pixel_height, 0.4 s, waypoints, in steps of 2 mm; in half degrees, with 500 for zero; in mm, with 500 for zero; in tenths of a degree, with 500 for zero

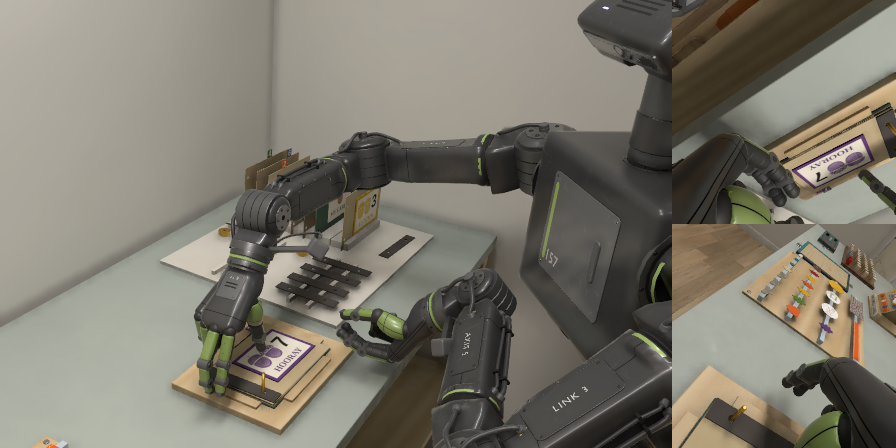R -100 624 831, 7 100 -2, -46 1 -89, 96, tips 15 -12 123, 23 104 125, 6 104 125, -10 40 66, -21 39 59. L 57 589 901, -91 -1 41, -4 -99 -11, 14, tips 15 -32 125, 24 -61 126, 7 -62 125, -10 -40 66, -21 -39 60. Base. Camera 1528, 3 42 90, 100 -7 0

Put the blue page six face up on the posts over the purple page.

R238359456500500500490t500515501i501492500m501490500r500500499l500500500 L347323470500500500501t500501500i500499500r500500500l500500500 B500500500
